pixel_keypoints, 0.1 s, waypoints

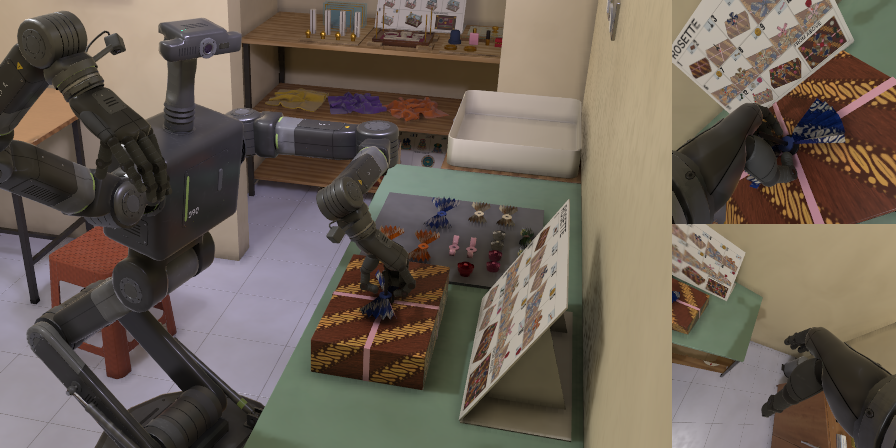R -296 -64 1219, -1 89 45, 87 23 -43, 96, tips 15 -12 123, 21 106 124, 4 106 125, -13 107 122, -28 104 102. L 101 145 1698, -2 89 45, -97 -13 22, 18, tips 17 -24 106, 17 -69 108, 7 -43 73, -10 -42 63, -21 -40 58. Base. Camera 977, 1 -89 -45

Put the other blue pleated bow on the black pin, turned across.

R288314500266420500327445500 L552495487542573487558576488t500500500i500500500m500499501r500501502l500500501 B500500500
